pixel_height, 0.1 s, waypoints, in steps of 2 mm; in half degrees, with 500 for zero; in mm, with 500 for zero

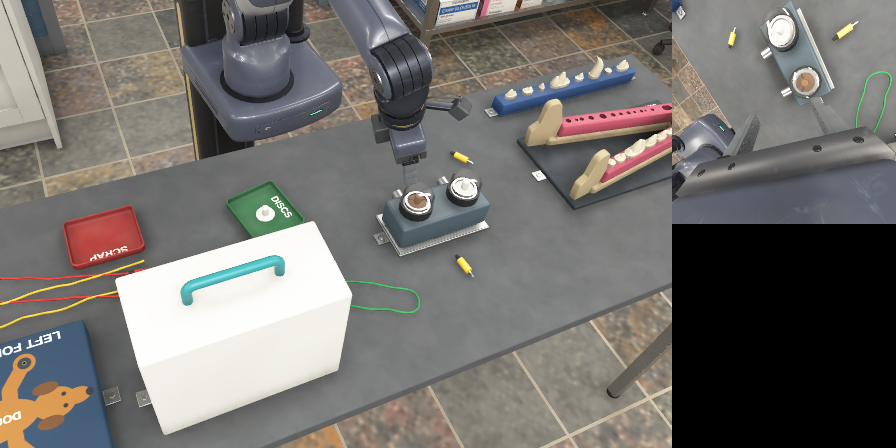R 169 729 731, 19 96 23, 20 19 -96, 76. Camera 1756, 6 78 62, 100 -8 0

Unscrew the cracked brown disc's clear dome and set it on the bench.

R421177503475500523500
